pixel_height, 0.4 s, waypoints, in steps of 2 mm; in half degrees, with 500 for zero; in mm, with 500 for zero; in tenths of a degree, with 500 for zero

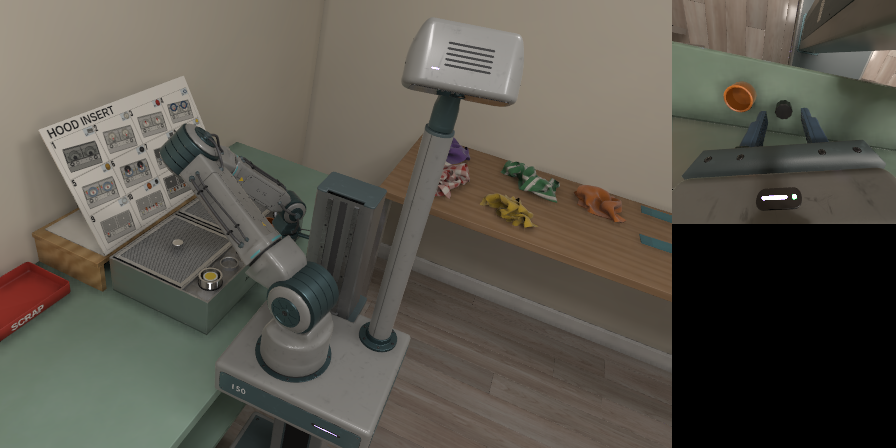R -7 953 1135, -1 100 0, -14 0 -99, 48. Base. Camera 1834, 9 56 83, 99 -16 0

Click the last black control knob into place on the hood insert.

R279276429500500500500
